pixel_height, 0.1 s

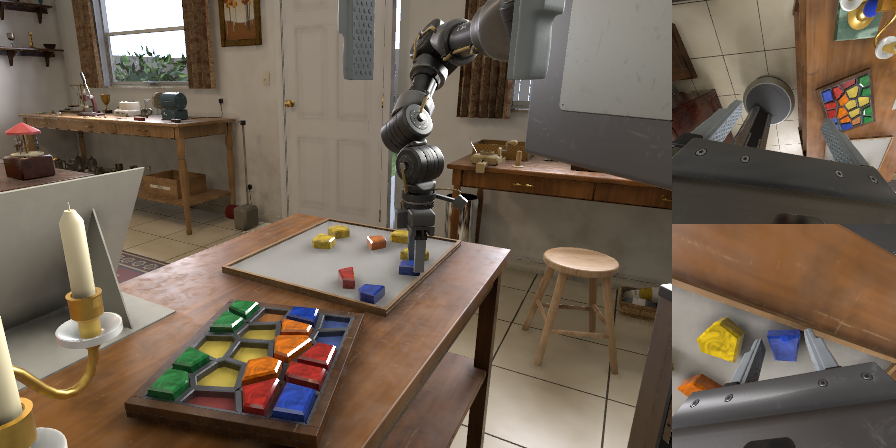R 169 369 938, 1 100 0, 4 0 -100, 56. L 54 -12 285, 0 100 0, -64 0 77, 110. Base. Camera 406, 0 29 96, 100 0 0

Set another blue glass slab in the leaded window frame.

R415261035500500500500 L430057418 B500500500
